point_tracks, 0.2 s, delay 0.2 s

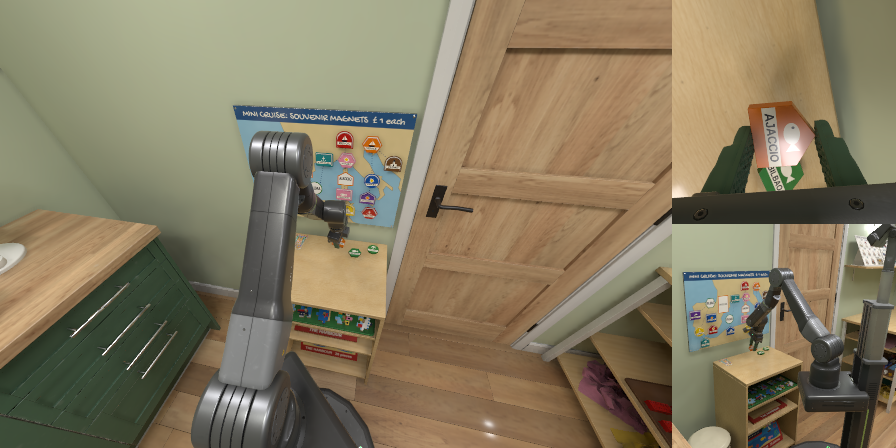R 14 71 966, 7 51 86, 34 -82 46, 47. Base. Head -40 40. Camera 742, 0 -77 -64
0: (336.5, 225.5, 0.863)
1: (335.6, 246.1, 0.951)
2: (340.8, 232.9, 0.981)
base: (0.000, 0.000, 0.000)
head: (-0.699, 0.694)

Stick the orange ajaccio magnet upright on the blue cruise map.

0: (340.4, 226.2, 0.808)
1: (341.2, 238.7, 0.920)
2: (345.0, 225.7, 0.930)
